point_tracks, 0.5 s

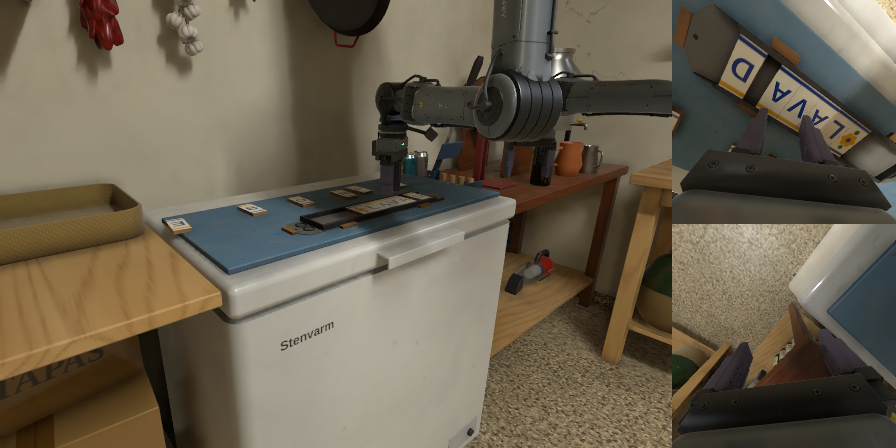R 527 -143 1092, 0 95 31, -100 -1 2, 94. L 133 -87 962, 0 95 31, -45 28 -85, 45. Base. Camera 271, 0 -95 -31
0: (532.3, 126.7, 1.055)
1: (546.2, 171.3, 1.091)
2: (504.6, 171.1, 1.093)
10: (391.7, 137.1, 0.924)
11: (385.0, 190.1, 0.935)
12: (393.9, 184.6, 0.990)
base: (0.000, 0.000, 0.000)

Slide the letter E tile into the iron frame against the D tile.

0: (532.3, 126.6, 1.054)
1: (546.2, 171.2, 1.091)
2: (504.6, 171.0, 1.093)
10: (343.6, 139.4, 0.880)
11: (346.2, 195.3, 0.887)
12: (340.3, 188.8, 0.948)
